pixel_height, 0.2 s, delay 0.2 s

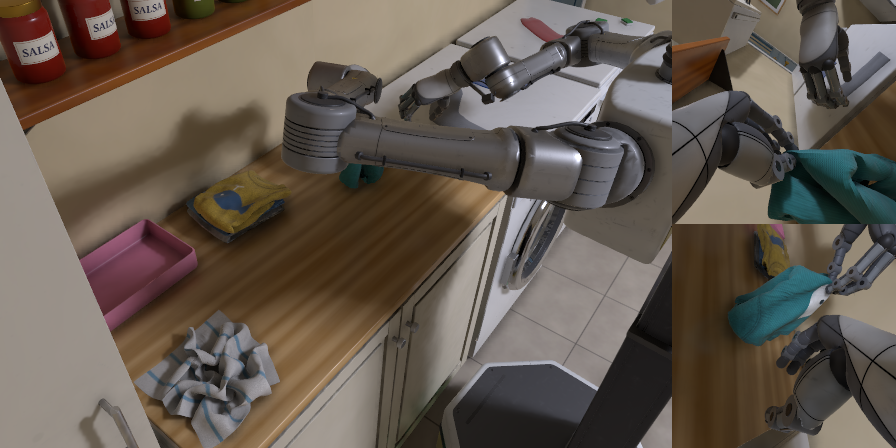R 213 773 1270, -13 91 38, -98 -6 -19, 49, tips 13 18 134, 25 83 135, 7 84 135, -12 84 132. L 43 698 1205, -7 88 46, -57 34 -75, 0, tips 19 -50 132, 27 -63 136, 5 -61 136, -12 -55 132. Base. Camera 915, 0 67 75, 100 0 0

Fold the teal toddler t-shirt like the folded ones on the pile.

R419123147526489506504t500498500i500503500m500502500r500503500 L354104218t503471484i494523489m500511494r500500500 B500500500
